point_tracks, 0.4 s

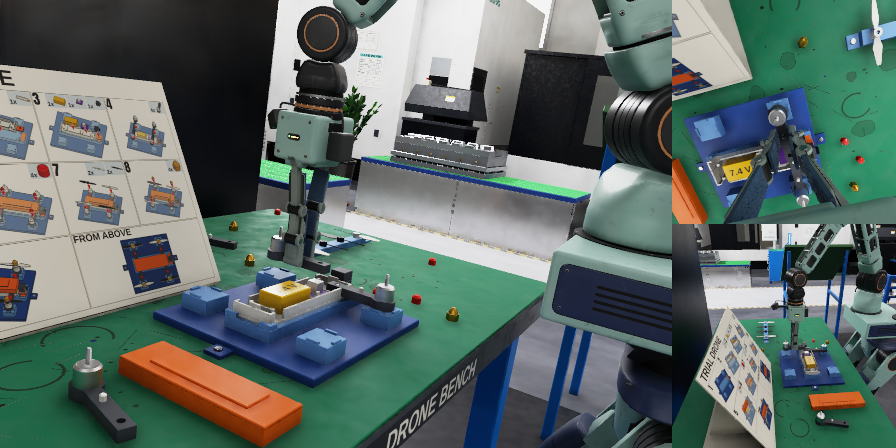R -49 34 839, -14 97 21, 52 -11 85, 15. Base. Camera 287, 13 -97 -21
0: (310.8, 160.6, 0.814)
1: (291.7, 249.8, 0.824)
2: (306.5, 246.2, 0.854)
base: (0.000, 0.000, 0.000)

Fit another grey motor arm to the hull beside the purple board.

0: (310.7, 163.6, 0.815)
1: (292.8, 252.3, 0.828)
2: (305.2, 249.3, 0.852)
